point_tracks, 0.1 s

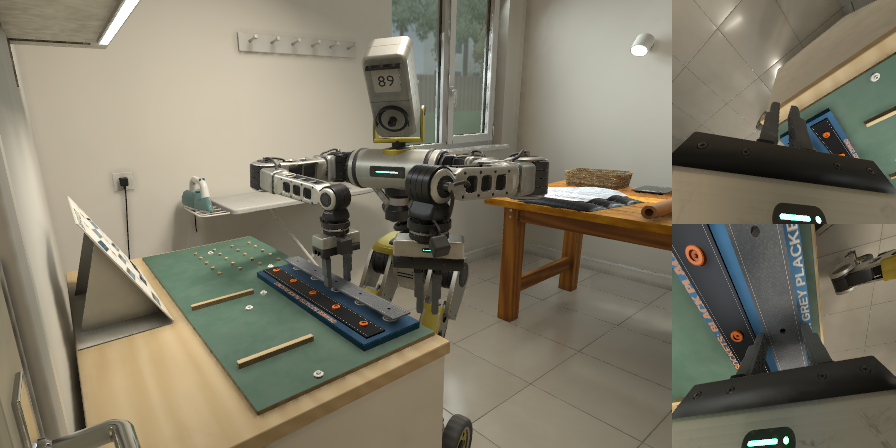R 4 138 1032, 3 97 25, 83 -16 54, 47. L 156 139 702, 4 97 25, -96 -3 26, 14. Base. Camera 1245, -4 -97 -25
0: (335.1, 232.1, 1.002)
1: (325.5, 281.3, 1.014)
2: (347.5, 275.0, 1.050)
10: (427.9, 236.8, 0.672)
11: (416.5, 303.4, 0.706)
12: (436.7, 305.0, 0.697)
base: (0.000, 0.000, 0.000)

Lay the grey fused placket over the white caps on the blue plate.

0: (335.9, 234.4, 1.005)
1: (328.0, 282.9, 1.019)
2: (346.7, 277.4, 1.050)
10: (427.6, 237.0, 0.672)
11: (416.3, 303.5, 0.706)
12: (436.4, 305.2, 0.697)
